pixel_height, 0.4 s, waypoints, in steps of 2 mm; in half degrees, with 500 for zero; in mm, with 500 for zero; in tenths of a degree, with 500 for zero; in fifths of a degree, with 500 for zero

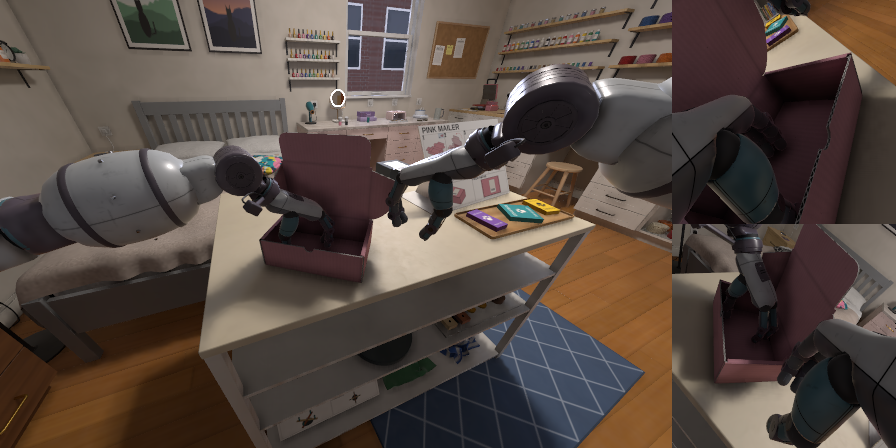R 155 242 387, -3 100 4, -65 -5 75, 40, tips 22 28 153, 30 88 154, 6 88 154. L -72 357 463, 3 100 2, -88 4 -48, 79, tips 25 -9 154, 30 -109 154, 6 -110 154. Base. Head 1 32. Camera 1181, 0 53 85, 100 0 0

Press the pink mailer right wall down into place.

R379224459497451497500t500500500m500499500 L307246411500500500507t491505499i500500500m500500500 B500500500 E500500
